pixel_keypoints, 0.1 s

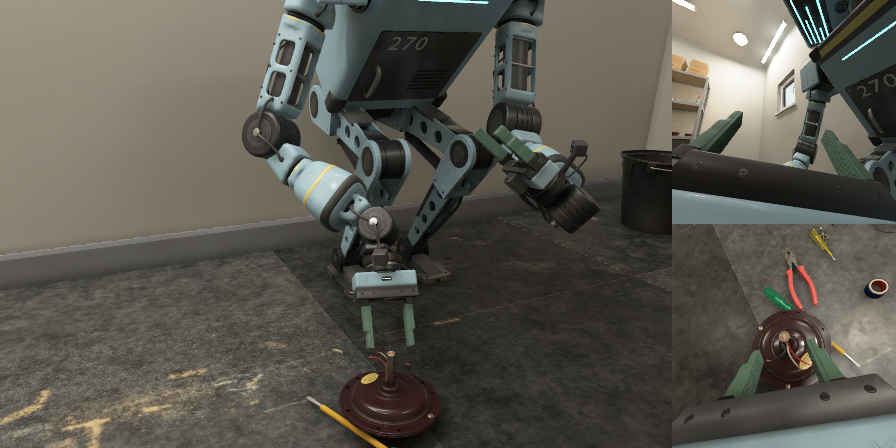R 95 206 913, 7 95 -30, -99 4 -12, 61. L 278 -160 931, -76 -64 -12, -3 -15 99, 110. Camera 624, 0 -95 -32

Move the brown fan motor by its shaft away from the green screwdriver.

R547607483577706482531712482 L700430500
